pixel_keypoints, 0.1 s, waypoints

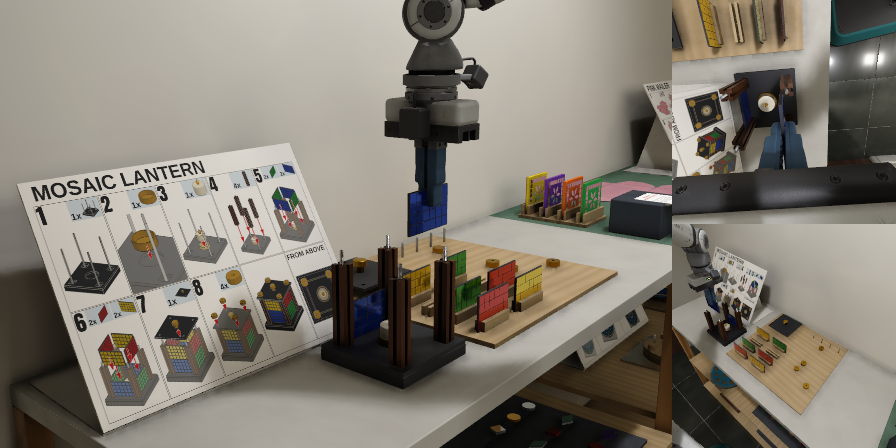R 119 -36 942, 2 97 25, 74 15 -66, 3. Camera 423, -2 -97 -24

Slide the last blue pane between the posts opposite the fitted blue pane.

R592322489584465488596467491
